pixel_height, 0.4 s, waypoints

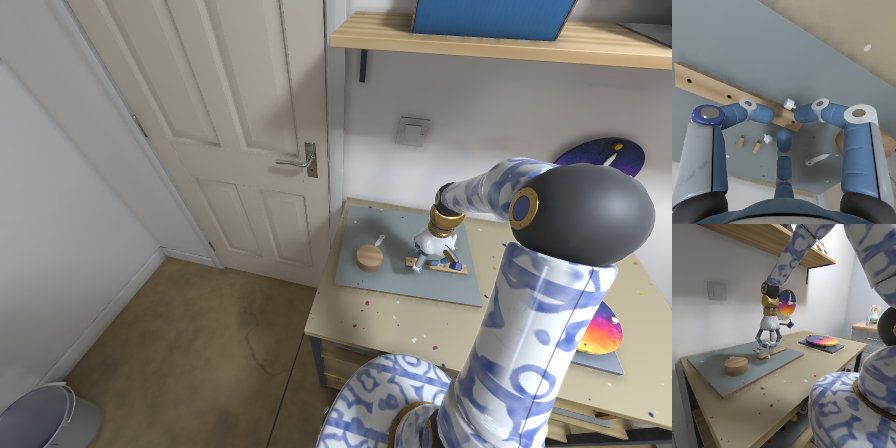R 258 627 413, 0 100 0, -97 0 23, 26, tips 0 -21 132, 18 10 132, -18 11 133. Base. Camera 686, 0 74 67, 100 0 0

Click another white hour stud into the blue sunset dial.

R420270023500499500501t500500500i500500499m500500500 B500500500
